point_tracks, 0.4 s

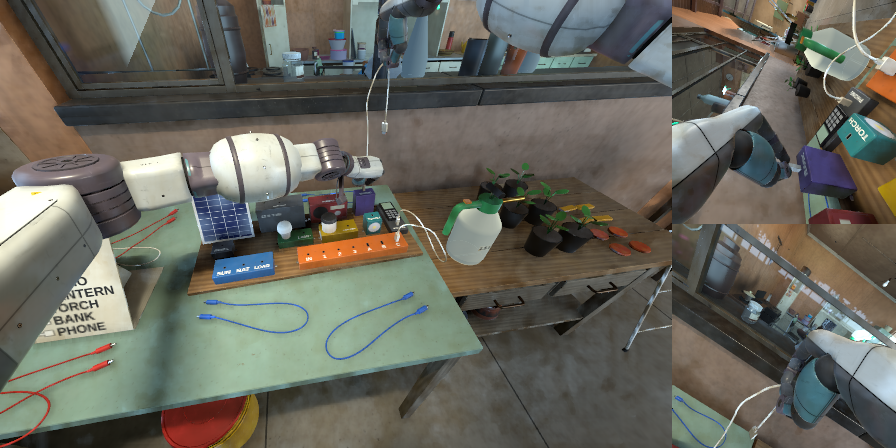R 128 -408 623, -5 53 85, -21 -84 51, 0, tips 24 49 134, 28 65 136, 9 56 79. L 96 -140 820, 2 17 99, -93 36 -5, 0, tips 20 -49 153, 24 -69 155, 9 -55 86. Base. Camera 576, 0 -75 -66
0: (397.9, 2.1, 0.521)
1: (386.3, 65.0, 0.618)
2: (383.8, 61.0, 0.628)
3: (0.024, 0.049, 0.134)
4: (0.028, 0.065, 0.136)
5: (0.009, 0.056, 0.079)
10: (367.7, 167.1, 0.702)
11: (360.8, 182.2, 0.820)
12: (366.3, 180.1, 0.821)
13: (0.020, -0.049, 0.153)
14: (0.024, -0.069, 0.155)
15: (0.009, -0.055, 0.086)
base: (0.000, 0.000, 0.000)

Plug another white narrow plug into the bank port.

0: (397.8, 2.3, 0.522)
1: (386.2, 65.2, 0.618)
2: (383.8, 61.1, 0.629)
3: (0.025, 0.054, 0.131)
4: (0.029, 0.060, 0.133)
5: (0.009, 0.055, 0.080)
10: (367.6, 167.2, 0.703)
11: (358.9, 182.9, 0.820)
12: (368.0, 179.5, 0.822)
13: (0.021, -0.035, 0.153)
14: (0.023, -0.081, 0.154)
15: (0.009, -0.055, 0.093)
